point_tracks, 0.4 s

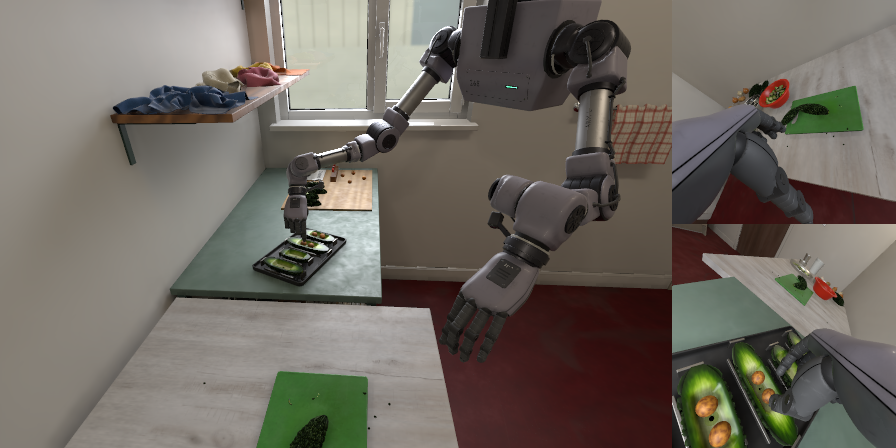R -115 39 1220, 2 88 48, -2 48 -88, 15, tips 15 25 125, 22 67 126, 5 44 74, -11 40 66, -27 38 59. L 231 173 584, 3 88 47, 86 -26 44, 96, tips 15 12 123, 26 -105 124, 5 -106 125, -16 -106 122, -40 -102 103. Base. Camera 674, -3 -88 -47
0: (299.3, 203.0, 1.163)
1: (302.3, 231.7, 1.236)
2: (301.3, 236.8, 1.205)
3: (0.015, 0.025, 0.125)
4: (0.022, 0.067, 0.126)
5: (0.005, 0.044, 0.074)
6: (-0.011, 0.040, 0.066)
7: (-0.027, 0.038, 0.059)
10: (486.9, 267.9, 0.527)
11: (496.9, 313.9, 0.609)
12: (448.9, 341.2, 0.558)
13: (0.015, 0.012, 0.123)
14: (0.026, -0.105, 0.124)
15: (0.005, -0.106, 0.125)
16: (-0.016, -0.106, 0.122)
17: (-0.040, -0.102, 0.103)
base: (0.000, 0.000, 0.000)

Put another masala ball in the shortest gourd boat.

0: (299.0, 200.7, 1.159)
1: (302.0, 229.7, 1.231)
2: (301.1, 234.7, 1.201)
3: (0.015, 0.026, 0.125)
6: (-0.011, 0.040, 0.065)
10: (487.1, 267.9, 0.527)
11: (497.0, 314.0, 0.609)
12: (449.1, 341.3, 0.558)
